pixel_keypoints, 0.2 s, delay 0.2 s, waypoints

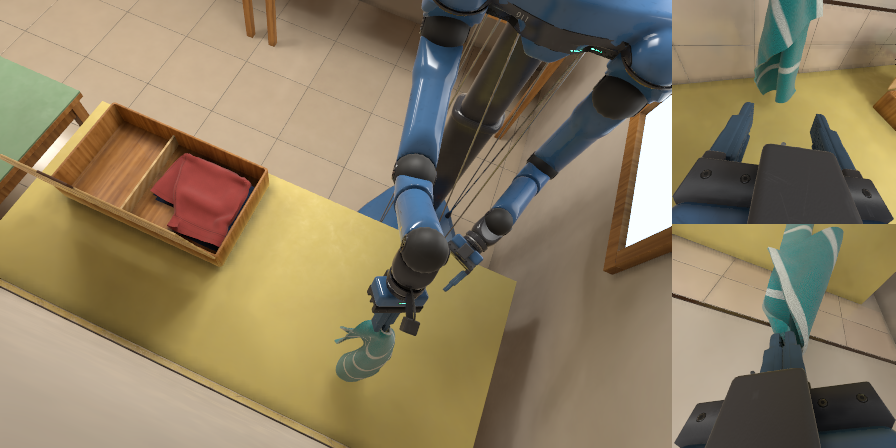R 88 196 837, -25 69 68, 95 5 30, 5. L 275 143 1152, -74 67 2, -65 -73 23, 70. Base. Camera 1403, 9 -38 -92

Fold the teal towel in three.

R568597499539645504548644503 L632533499 B500500500
